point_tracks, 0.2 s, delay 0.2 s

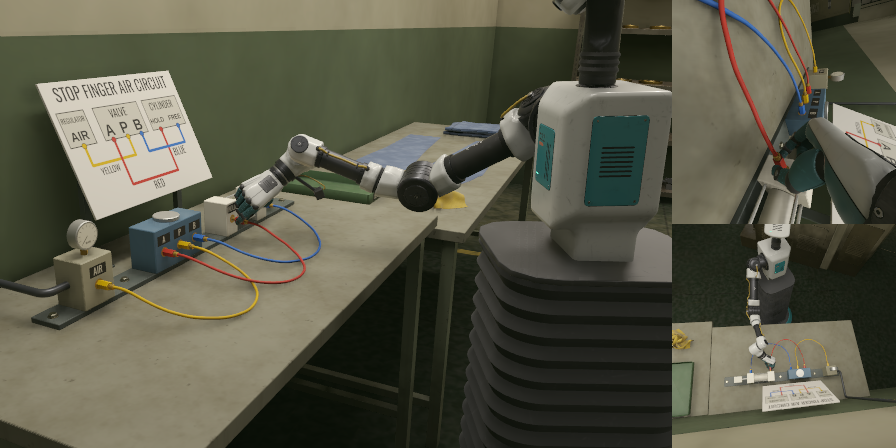R -239 -13 1600, -62 60 50, -41 30 -86, 4, tips 17 33 124, 16 59 125, 6 45 63, -10 43 56, -22 41 51. Base. Camera 557, 3 -95 -31
0: (267.7, 188.2, 1.540)
1: (243.5, 216.7, 1.611)
2: (238.5, 219.5, 1.590)
3: (0.017, 0.033, 0.124)
4: (0.016, 0.059, 0.125)
5: (0.006, 0.045, 0.063)
6: (-0.010, 0.043, 0.056)
7: (-0.022, 0.041, 0.051)
base: (0.000, 0.000, 0.000)

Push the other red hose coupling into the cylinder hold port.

0: (267.3, 187.4, 1.542)
1: (242.7, 216.0, 1.611)
2: (238.4, 218.3, 1.593)
3: (0.016, 0.050, 0.118)
4: (0.018, 0.043, 0.119)
6: (-0.010, 0.042, 0.056)
7: (-0.021, 0.041, 0.052)
